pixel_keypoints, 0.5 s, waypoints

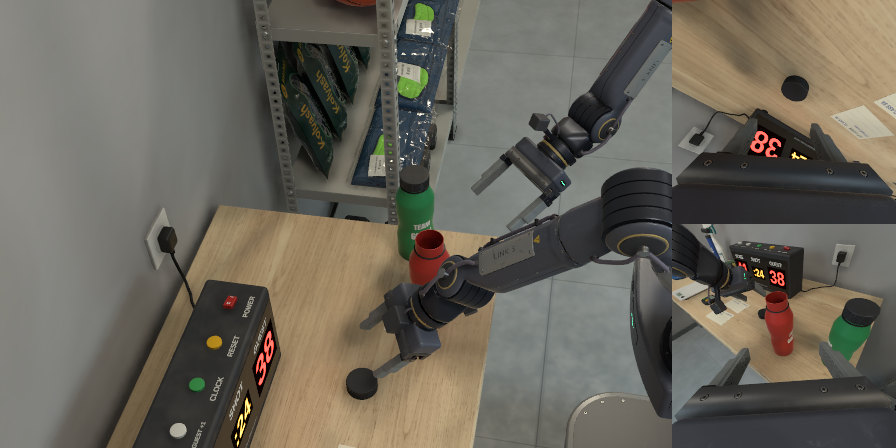R 279 -31 1567, -73 67 12, -45 -61 65, 100. L 64 202 1476, -58 52 63, 24 84 -48, 76. Camera 1305, -8 -70 -71

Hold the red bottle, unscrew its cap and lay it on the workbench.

done
